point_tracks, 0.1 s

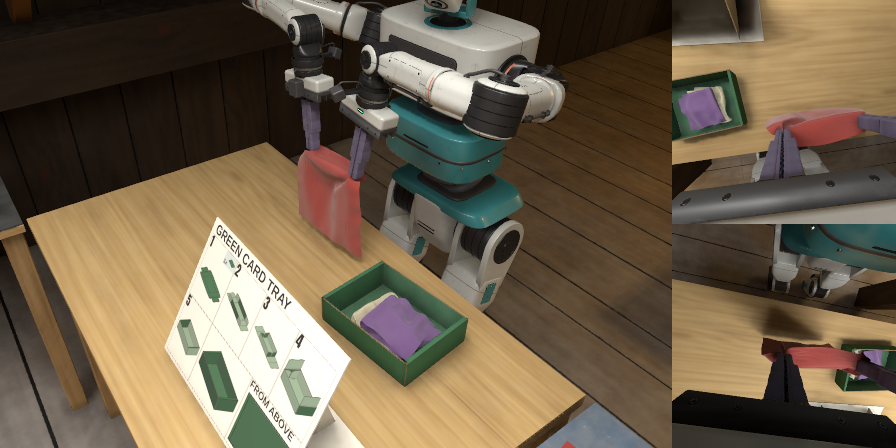R -54 -188 1410, 4 87 49, 60 37 -71, 2. L 44 -114 1307, -15 78 61, -60 -56 57, 3. Base. Camera 920, 0 -81 -59
0: (308.8, 92.6, 1.351)
1: (309.3, 141.4, 1.418)
2: (314.8, 144.1, 1.402)
10: (365.7, 121.6, 1.234)
11: (352.2, 167.7, 1.314)
12: (358.7, 173.1, 1.301)
base: (0.000, 0.000, 0.000)

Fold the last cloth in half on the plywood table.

0: (307.3, 85.3, 1.344)
1: (308.6, 134.5, 1.412)
2: (314.3, 137.2, 1.395)
10: (364.1, 114.0, 1.226)
11: (351.5, 160.5, 1.307)
12: (358.1, 166.0, 1.294)
